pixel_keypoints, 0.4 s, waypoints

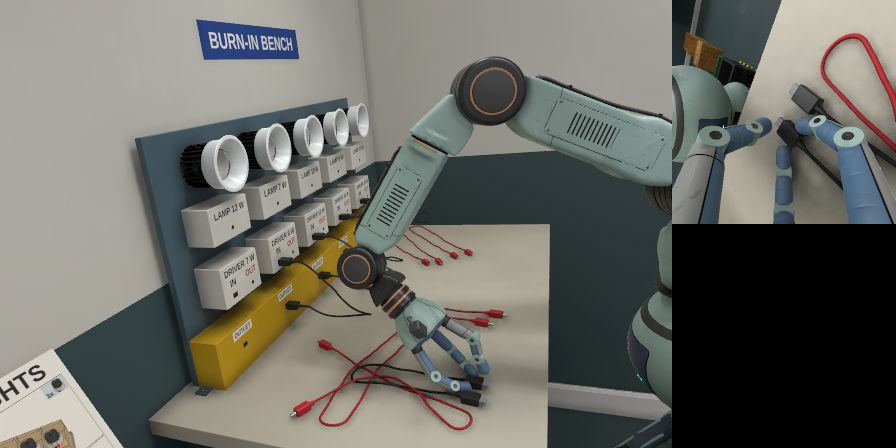R 221 245 800, 70 69 -20, -50 67 56, 30, tips 0 -23 147, 20 11 147, -20 12 147. Base. Camera 1298, -13 -95 -27

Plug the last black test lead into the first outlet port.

R580647502641717506626734498t500508500i496498500m503499500 B500500500
